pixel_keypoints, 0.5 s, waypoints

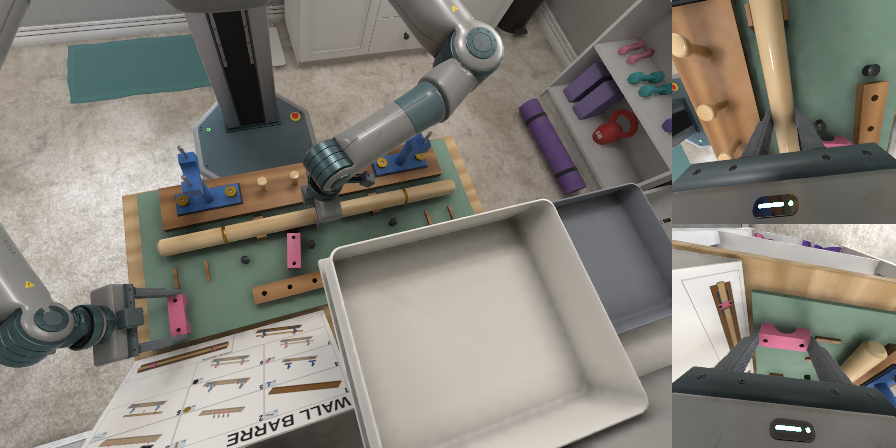R -349 201 672, 29 18 94, -26 -93 26, 86. L -42 -24 777, -11 30 95, 25 93 -26, 39. Base. Camera 772, 11 -30 -95

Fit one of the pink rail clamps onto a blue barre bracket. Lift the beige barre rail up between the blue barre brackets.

R244635407308662424304592423 L489426349487477373482447372 B500500500
